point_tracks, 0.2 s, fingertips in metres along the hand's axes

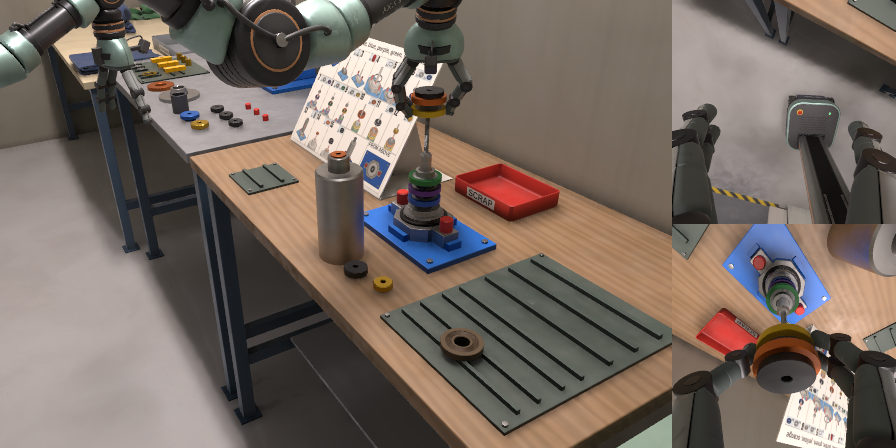R 154 -195 988, 5 71 70, -99 -6 13, 49, tips 0 -33 145, 12 33 146, -12 34 147. L -434 -235 1233, 3 88 48, 76 29 -58, 126, tips 0 75 145, 12 -74 147, -12 -74 147. Base. Camera 550, -3 -88 -48
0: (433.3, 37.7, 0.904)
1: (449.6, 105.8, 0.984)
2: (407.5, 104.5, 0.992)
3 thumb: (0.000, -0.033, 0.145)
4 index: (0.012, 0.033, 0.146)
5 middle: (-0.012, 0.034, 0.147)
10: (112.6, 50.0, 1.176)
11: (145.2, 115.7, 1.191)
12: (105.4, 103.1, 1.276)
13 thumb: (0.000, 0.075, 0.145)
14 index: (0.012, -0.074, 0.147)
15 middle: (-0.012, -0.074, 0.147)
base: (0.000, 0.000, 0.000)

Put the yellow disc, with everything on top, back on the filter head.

0: (432.4, 44.9, 0.909)
1: (444.2, 112.0, 0.990)
2: (411.3, 110.9, 0.997)
3 thumb: (0.000, -0.008, 0.138)
4 index: (0.012, 0.016, 0.142)
5 middle: (-0.012, 0.012, 0.142)
10: (112.4, 50.0, 1.176)
11: (145.1, 115.7, 1.191)
12: (105.4, 103.1, 1.276)
